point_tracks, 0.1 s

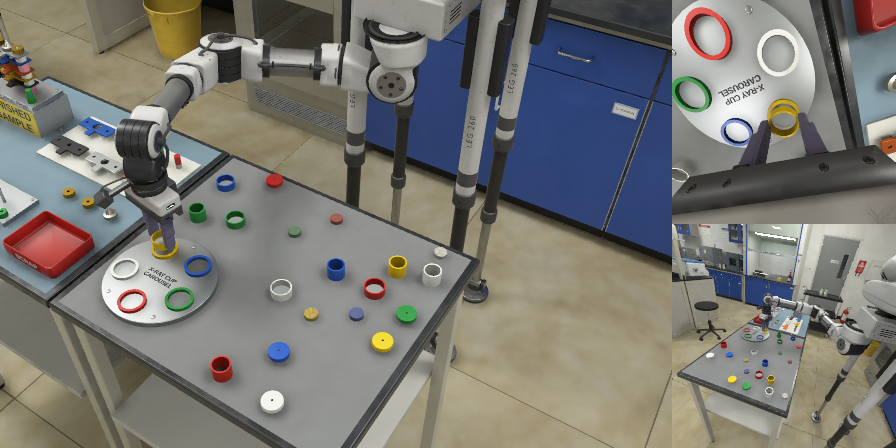R -332 21 1318, -1 73 68, -74 -46 49, 39. Base. Camera 972, 0 -73 -69
0: (149.3, 185.4, 1.236)
1: (170.0, 241.2, 1.303)
2: (151.0, 226.7, 1.332)
base: (0.000, 0.000, 0.000)

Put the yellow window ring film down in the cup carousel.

0: (150.2, 187.8, 1.239)
1: (170.4, 242.8, 1.308)
2: (152.7, 229.2, 1.335)
